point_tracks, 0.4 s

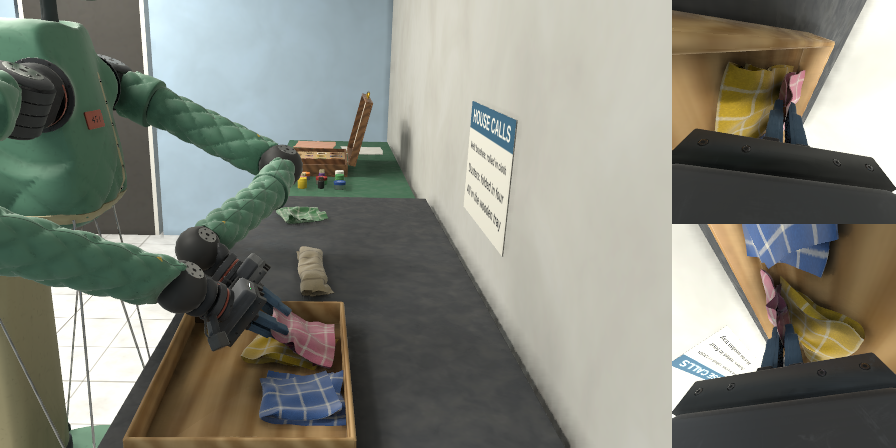R -104 198 1107, 74 45 50, -61 77 22, 4. L -105 175 1189, 79 61 4, 60 -77 -22, 5. Base. Camera 1431, 2 -96 -29
0: (223.8, 306.0, 1.048)
1: (282.3, 325.9, 1.105)
2: (274.5, 335.5, 1.110)
10: (233.1, 275.0, 1.184)
11: (285.4, 307.2, 1.186)
12: (278.1, 316.5, 1.192)
base: (0.000, 0.000, 0.000)

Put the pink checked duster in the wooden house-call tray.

0: (206.1, 311.6, 1.051)
1: (263.4, 334.1, 1.109)
2: (255.2, 343.2, 1.114)
10: (217.6, 279.9, 1.187)
11: (268.0, 314.7, 1.191)
12: (259.6, 324.1, 1.196)
